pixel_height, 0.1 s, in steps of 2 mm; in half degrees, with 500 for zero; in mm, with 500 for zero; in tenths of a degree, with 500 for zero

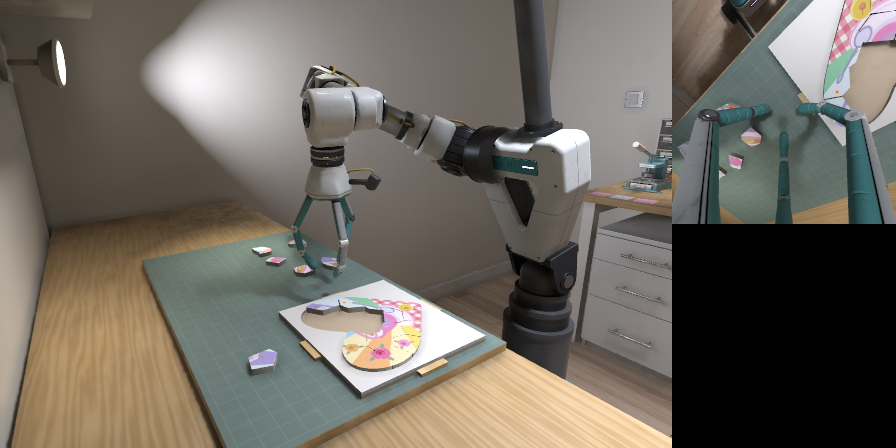R -21 302 743, -1 99 11, -61 8 -79, 50, tips 0 -31 199, 28 16 199, -27 15 199. Base. Camera 1169, -1 28 96, 100 3 0

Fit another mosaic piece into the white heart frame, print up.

R330252432494467496501t500500500i500500500m500500500 B500500500
